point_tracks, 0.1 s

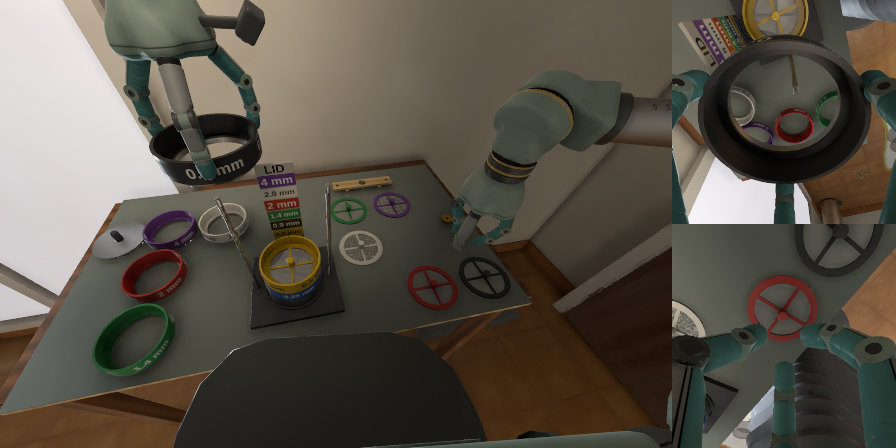R 253 25 479, 0 68 73, 24 71 -66, 30, tips 0 -23 146, 20 12 147, -20 12 146. L -163 -110 310, -1 68 73, 32 69 -65, 119, tips 0 68 148, 58 -33 147, -59 -33 147. Base. Head -3 47. Camera 538, 0 -68 -73
0: (493.8, 187.2, 0.392)
1: (457.2, 226.6, 0.496)
2: (472.4, 245.6, 0.463)
3: (0.000, -0.023, 0.146)
4: (0.020, 0.012, 0.147)
5: (-0.020, 0.012, 0.146)
10: (156.1, 10.8, 0.223)
11: (204.8, 165.3, 0.265)
12: (206.6, 113.5, 0.355)
13: (0.000, 0.068, 0.148)
14: (0.058, -0.033, 0.147)
15: (-0.059, -0.033, 0.147)
base: (0.000, 0.000, 0.000)
head: (-0.056, 0.816)

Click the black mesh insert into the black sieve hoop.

0: (514.1, 205.4, 0.422)
1: (475.9, 238.9, 0.527)
2: (491.5, 257.6, 0.493)
3: (0.000, -0.023, 0.147)
10: (213.7, 29.8, 0.234)
11: (248.7, 171.9, 0.280)
12: (245.2, 124.5, 0.362)
13: (0.000, 0.046, 0.149)
14: (0.026, -0.016, 0.146)
15: (-0.028, -0.016, 0.147)
